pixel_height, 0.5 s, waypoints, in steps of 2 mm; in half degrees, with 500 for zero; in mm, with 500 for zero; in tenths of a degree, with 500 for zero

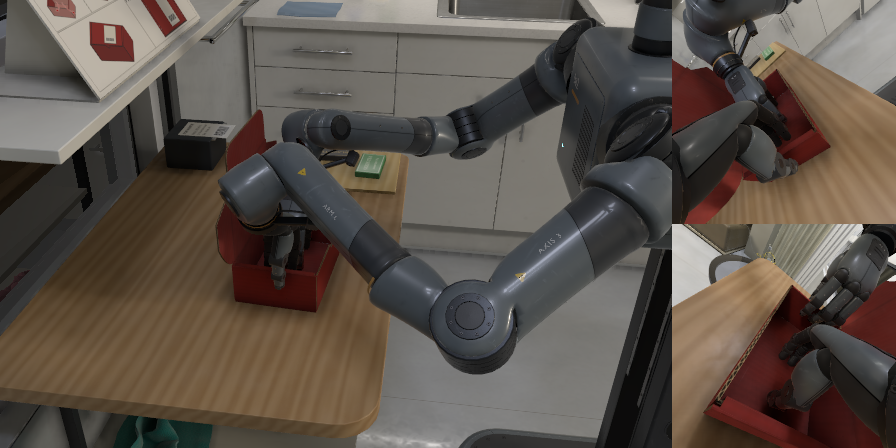R -61 688 1061, 0 100 2, -26 2 -96, 51, tips 17 12 124, 27 80 124, 6 80 124, -16 81 121. L -81 639 927, -1 100 -4, -18 -5 -98, 31, tips 16 -23 124, 26 -70 125, 6 -71 124, -15 -71 121. Base. Camera 1487, 0 51 86, 100 -1 0

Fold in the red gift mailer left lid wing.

R299255395502500499502t500500500i500502501m500502501r500500500 L281252442506494498513t500507500i500493500m500494500r500495500 B500500500
